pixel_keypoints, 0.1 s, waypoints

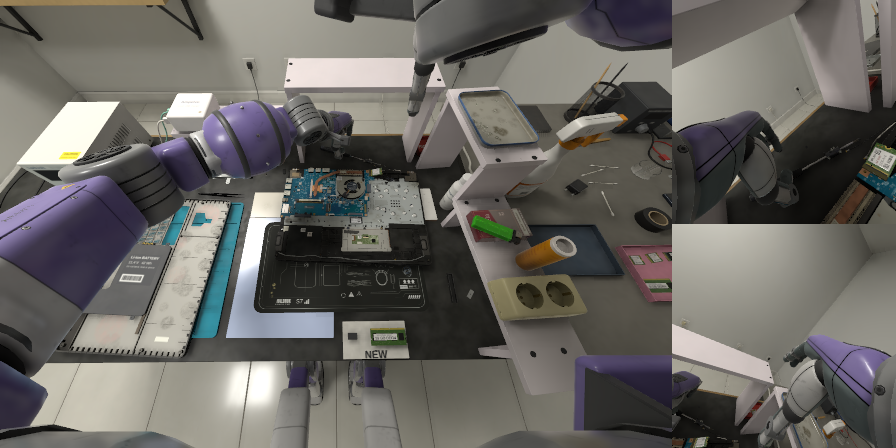R 122 -207 289, 17 7 98, 35 -94 0, 96, tips 15 -12 123, 24 106 124, 7 106 125, -10 40 66. L 27 -219 632, 19 34 92, -36 90 -26, 17, tips 17 -24 106, 17 -70 107, 6 -43 74, -10 -40 66. Base. Head 0 63. Camera 500, 0 -45 -89

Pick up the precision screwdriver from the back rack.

R632108495581308496605209498t500518501i500484501m500485500r500500500 L500340525505399519511379522t500500500i500500500m500500500r500500501 B500500500 E500499
